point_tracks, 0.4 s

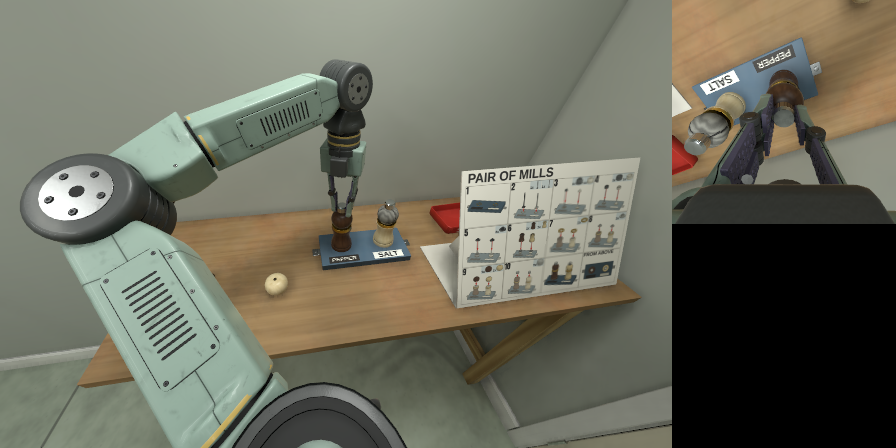R 15 -46 535, 0 75 66, -97 -16 18, 24. Base. Head -9 41. Camera 1339, 0 -75 -66
0: (342.4, 156.2, 0.456)
1: (350.3, 205.0, 0.532)
2: (332.4, 202.3, 0.539)
base: (0.000, 0.000, 0.000)
head: (-0.160, 0.721)

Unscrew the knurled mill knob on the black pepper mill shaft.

0: (342.5, 156.4, 0.455)
1: (347.0, 201.5, 0.542)
2: (336.0, 206.9, 0.526)
head: (-0.159, 0.720)
